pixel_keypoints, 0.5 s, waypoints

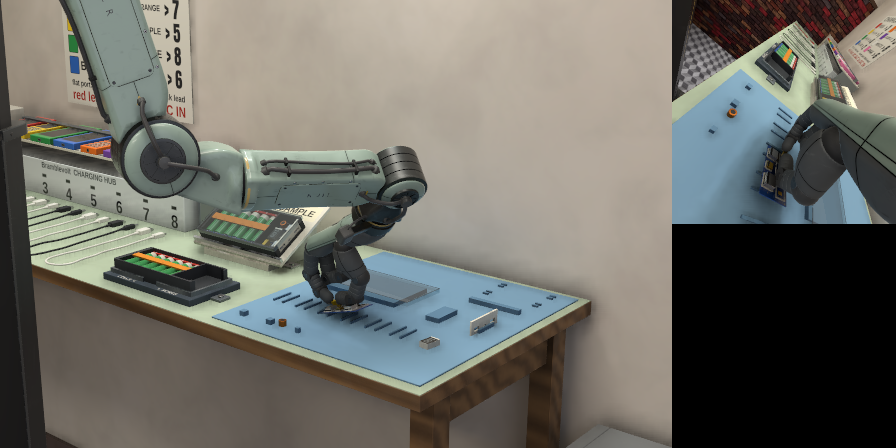R 3 123 1686, 7 92 38, -68 -24 69, 0, tips 21 45 126, 24 72 133, 8 54 76, -13 51 68. Camera 596, 0 -96 -28

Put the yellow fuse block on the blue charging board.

R493511502502621502494615502t504516494i505475484m500500500r499501499
